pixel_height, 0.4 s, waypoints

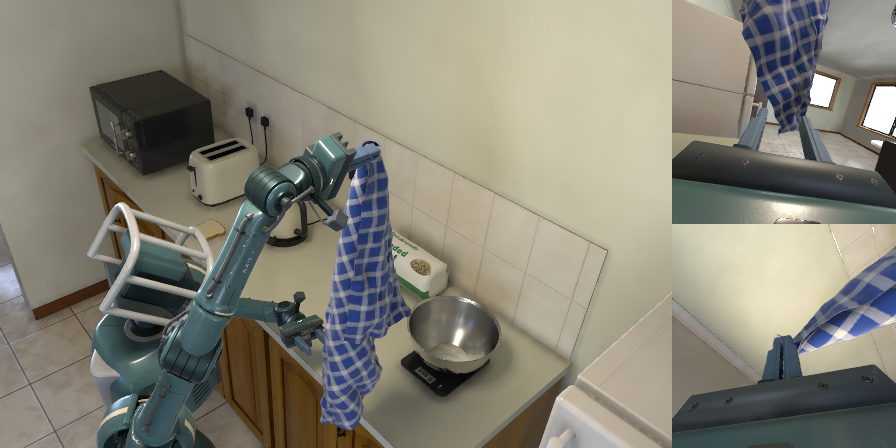R 66 479 902, 74 4 67, -28 92 26, 2. L -24 1121 1071, 45 -28 -85, -88 -1 -47, 45. Camera 1321, 1 57 82, 100 -2 0

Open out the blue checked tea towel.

R368152841534498532498 L317346201
